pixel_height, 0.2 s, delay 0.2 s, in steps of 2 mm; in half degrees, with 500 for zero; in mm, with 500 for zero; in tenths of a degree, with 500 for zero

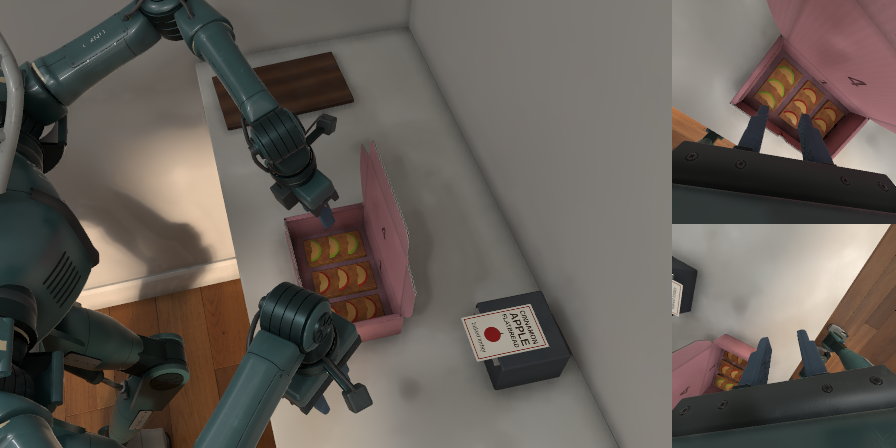R -14 880 393, 16 99 4, -60 13 -79, 34. L -38 922 718, 23 97 12, 64 -6 -76, 38. Base. Camera 1932, -1 80 60, 100 1 0

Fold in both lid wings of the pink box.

R347344534500522505500 L323184520493465504496 B500500500
